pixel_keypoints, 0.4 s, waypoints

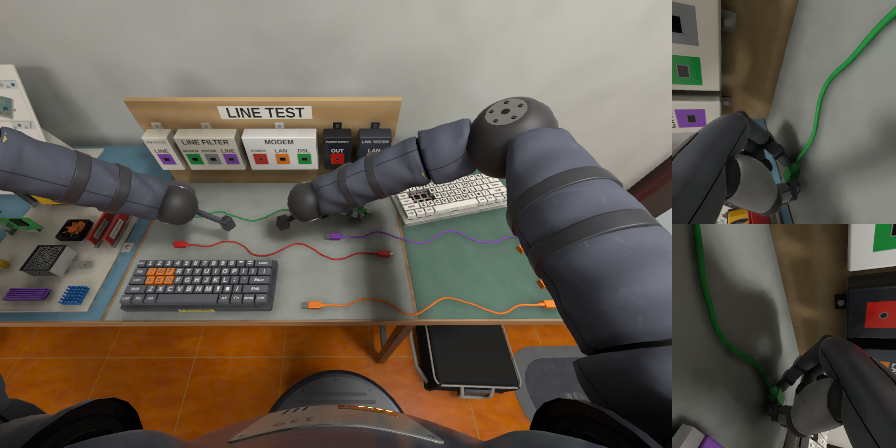R 59 -35 672, 65 42 63, -4 -81 58, 4, tips 15 33 125, 15 61 126, 6 44 74, -10 40 66, -22 39 60. L -402 -23 664, -64 46 61, 3 81 -58, 7, tips 15 -32 124, 15 -63 126, 6 -43 74, -10 -40 66, -21 -39 60. Base. Head 0 54. Camera 536, 0 -59 -81

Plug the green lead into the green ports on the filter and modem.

R491441502523482505522474498t501512496i502485496m500500497r500500497l501500497 L353447502338490505340482499t500494500i501510499m500500499r500500500l500500500 B500500500
